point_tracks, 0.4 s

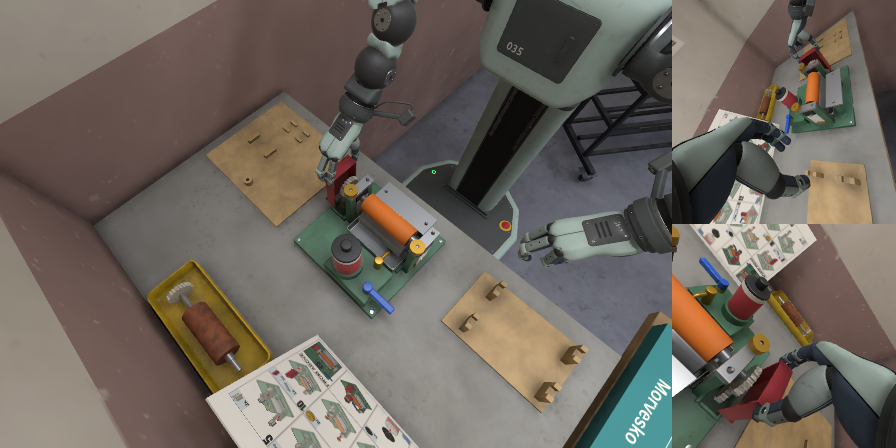R 11 -115 682, 3 43 90, -72 64 -28, 64, tips 13 2 105, 20 79 107, 5 77 105, -8 35 48. L 315 41 496, 4 43 90, 100 1 -5, 45, tips 12 -10 104, 20 -68 105, 5 -68 105, -8 -34 55. Base. Camera 715, -5 -43 -90
0: (339.1, 126.5, 0.574)
1: (354.5, 155.1, 0.694)
2: (325.5, 179.3, 0.670)
3: (0.013, 0.002, 0.105)
4: (0.020, 0.079, 0.107)
5: (0.005, 0.077, 0.105)
6: (-0.008, 0.035, 0.048)
10: (600.9, 213.8, 0.388)
11: (568.5, 250.8, 0.494)
12: (523.8, 250.4, 0.497)
13: (0.012, -0.010, 0.104)
14: (0.020, -0.068, 0.105)
15: (0.005, -0.068, 0.105)
16: (-0.008, -0.034, 0.055)
base: (0.000, 0.000, 0.000)

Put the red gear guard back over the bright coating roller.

0: (339.6, 127.2, 0.574)
1: (352.6, 157.8, 0.691)
2: (328.7, 177.7, 0.672)
3: (0.013, 0.018, 0.105)
4: (0.020, 0.076, 0.108)
5: (0.005, 0.064, 0.104)
6: (-0.009, 0.035, 0.047)
10: (600.8, 213.2, 0.388)
11: (568.5, 250.4, 0.494)
12: (523.7, 250.0, 0.497)
14: (0.020, -0.067, 0.105)
